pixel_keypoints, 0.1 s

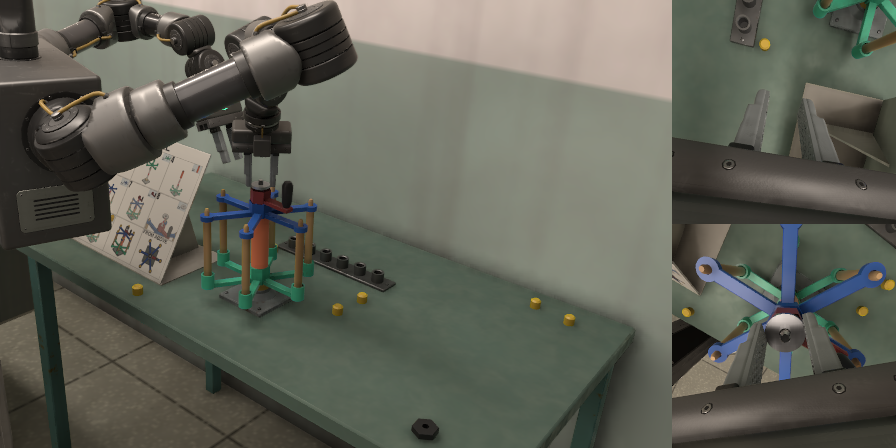R -149 -88 1422, -8 81 58, 99 1 13, 36. L -242 -157 1665, 27 95 15, -62 29 -73, 29. Base. Camera 766, 6 -91 -40

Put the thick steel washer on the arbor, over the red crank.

R426354501419434503429435499 L381322500 B500500500
